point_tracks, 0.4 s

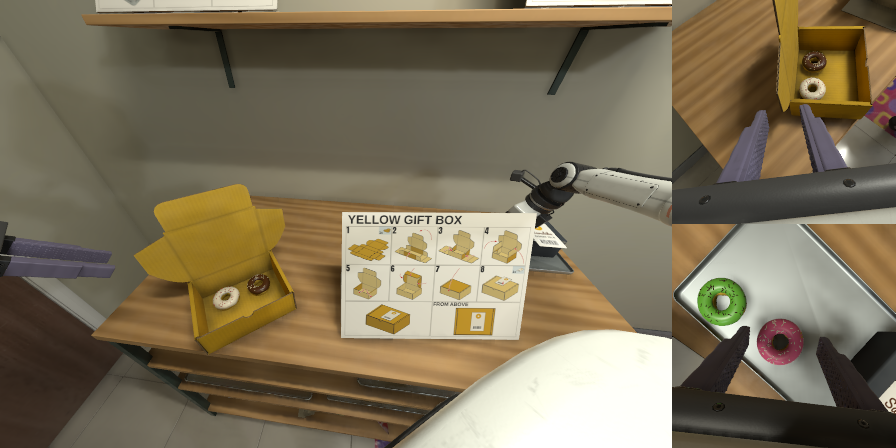R 492 44 714, -14 57 81, 89 -30 36, 82. L -451 77 438, 50 26 82, 69 45 -56, 39. Base. Head -29 39. Camera 1375, 0 -78 -63
0: (522.0, 214.1, 0.617)
1: (480.5, 242.1, 0.696)
2: (501.1, 231.9, 0.732)
10: (-6.5, 253.3, 0.339)
11: (103.5, 271.4, 0.422)
12: (100.2, 254.5, 0.455)
base: (0.000, 0.000, 0.000)
head: (-0.501, 0.679)

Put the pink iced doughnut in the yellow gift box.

0: (513.6, 225.2, 0.641)
1: (474.5, 251.1, 0.720)
2: (494.7, 240.7, 0.757)
